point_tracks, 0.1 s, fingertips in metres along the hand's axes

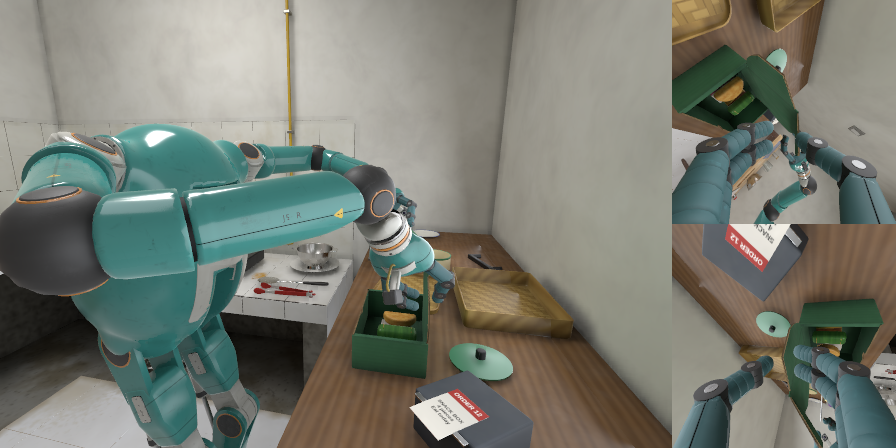R 144 119 542, 46 66 60, -87 18 47, 22, tips 0 -20 146, 12 19 147, -12 19 147. L 177 9 860, 21 64 -74, 63 -67 -40, 23, tips 0 21 145, 12 -20 147, -12 -19 147. Base. Camera 436, 0 -98 -22
0: (397.5, 250.9, 0.471)
1: (435.9, 294.5, 0.533)
2: (410.6, 296.5, 0.552)
3 thumb: (0.000, -0.020, 0.146)
4 index: (0.012, 0.019, 0.147)
5 middle: (-0.012, 0.019, 0.147)
10: (388.0, 199.1, 0.949)
11: (409.1, 220.8, 0.851)
12: (397.3, 231.9, 0.869)
13 thumb: (0.000, 0.021, 0.145)
14 index: (0.012, -0.020, 0.147)
15 middle: (-0.012, -0.019, 0.147)
base: (0.000, 0.000, 0.000)

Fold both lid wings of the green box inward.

0: (397.5, 251.3, 0.471)
1: (435.8, 294.9, 0.533)
2: (410.6, 296.8, 0.552)
10: (394.2, 196.4, 0.948)
11: (415.2, 223.7, 0.863)
12: (400.9, 232.0, 0.878)
15 middle: (-0.012, -0.020, 0.147)
